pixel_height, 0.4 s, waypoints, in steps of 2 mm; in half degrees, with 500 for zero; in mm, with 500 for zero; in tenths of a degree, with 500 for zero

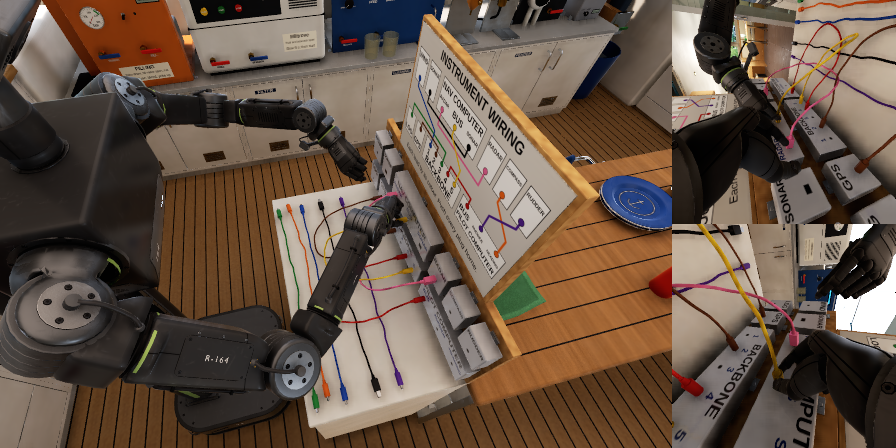R 156 680 492, 71 70 10, -15 0 99, 1, tips 10 31 104, 14 50 105, 5 38 53, -9 36 47, -19 35 42. L 64 647 627, 68 72 16, -23 0 97, 14, tips 13 -20 105, 13 -58 105, 5 -37 63, -8 -34 56, -18 -33 50. Base. Camera 1661, -1 82 58, 100 1 0

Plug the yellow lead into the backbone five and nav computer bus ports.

R401219490500500500499t504526488i504474487m500499500r500500500l500500500 L361172506500500500501t500500500i500499501m500500500r500500500l500500500 B500500500
